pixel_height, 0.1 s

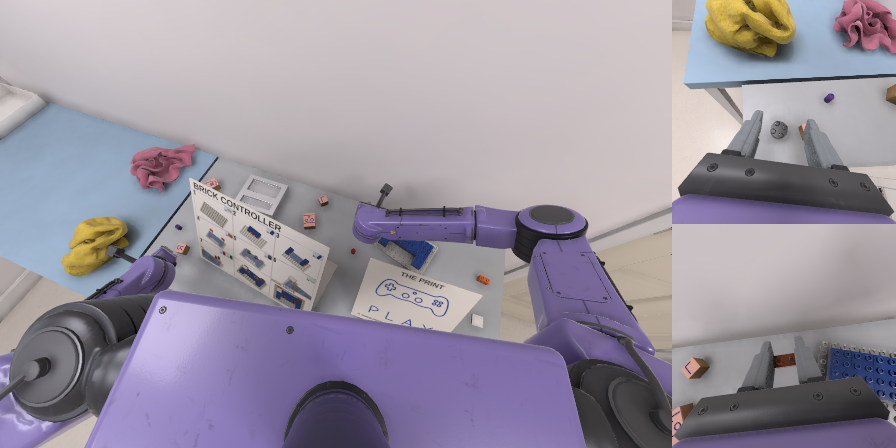R 129 683 392, 21 73 65, 95 1 -32, 30. L -538 684 216, -56 72 42, 60 0 80, 58. Base. Head 8 64. Camera 766, 0 90 44, 100 0 0

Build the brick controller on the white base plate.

R391208084500523499490 L156258083 B500500500
